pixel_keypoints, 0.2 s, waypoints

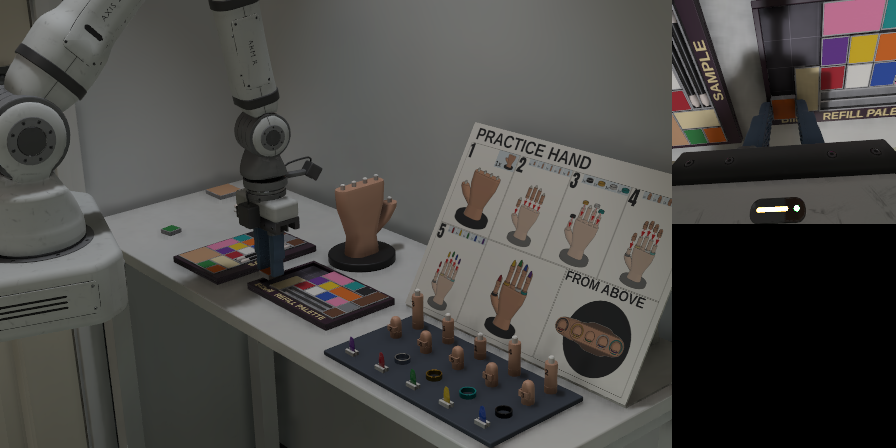R -106 66 1803, 3 93 36, 62 26 -74, 27. Base. Camera 737, -4 -93 -35

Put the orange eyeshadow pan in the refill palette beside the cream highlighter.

R429459501427556500441568502 B500500500
